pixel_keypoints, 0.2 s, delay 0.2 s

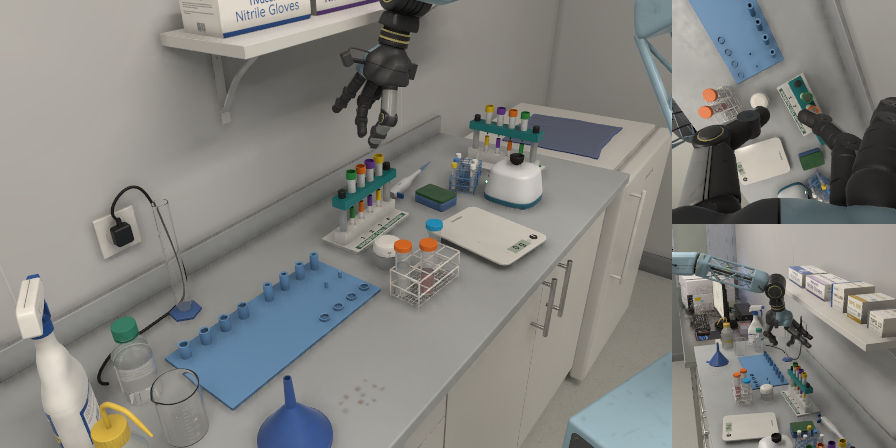R 69 -192 1146, -23 88 41, -34 -47 81, 38, tips 0 -32 175, 30 122 159, 0 29 178, -30 124 157. Base. Camera 1592, -5 -87 -50

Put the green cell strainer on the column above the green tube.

done
